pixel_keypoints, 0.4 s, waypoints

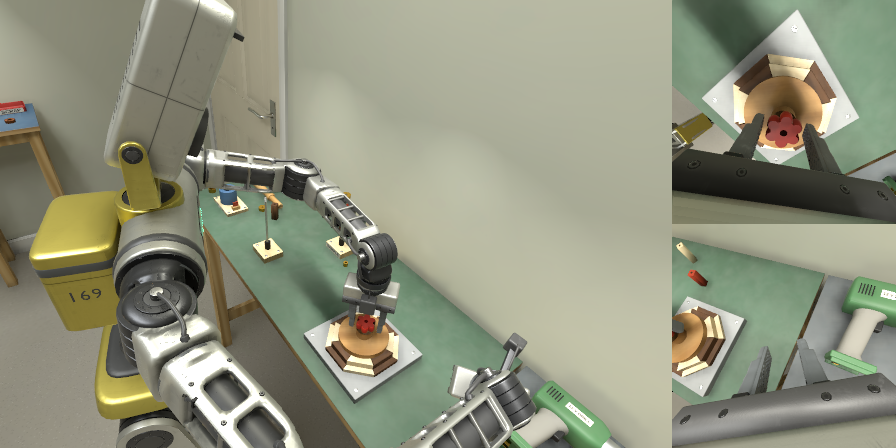R 257 296 719, 16 30 94, 94 25 -24, 36. L 67 221 876, -6 81 59, 97 20 -17, 52. Base. Camera 780, 7 -81 -59

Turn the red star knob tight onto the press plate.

R652750500 L535589500540650502518642497 B500500500
